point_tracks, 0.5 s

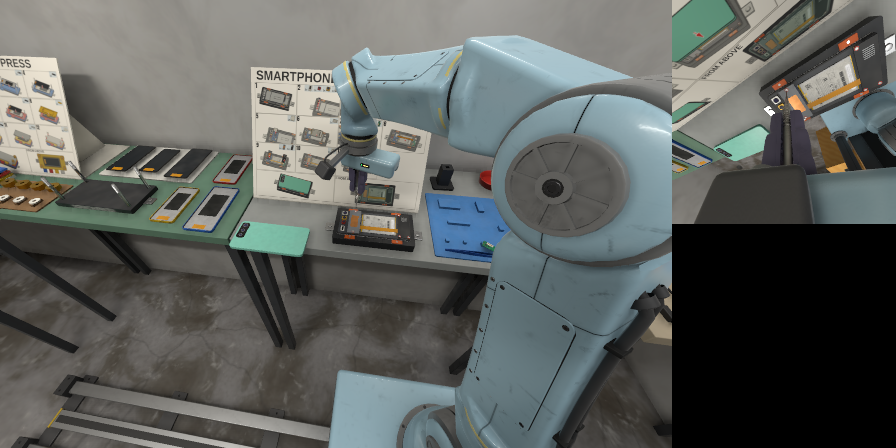R 42 -81 532, 1 69 72, 88 34 -34, 7. Base. Head 8 46. Camera 427, 0 -70 -72
0: (358.1, 130.4, 0.445)
1: (349.2, 182.8, 0.537)
2: (360.7, 186.5, 0.528)
base: (0.000, 0.000, 0.000)
head: (0.141, 0.802)

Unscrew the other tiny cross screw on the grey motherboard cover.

0: (358.8, 129.7, 0.447)
1: (355.3, 181.3, 0.540)
2: (356.3, 187.0, 0.526)
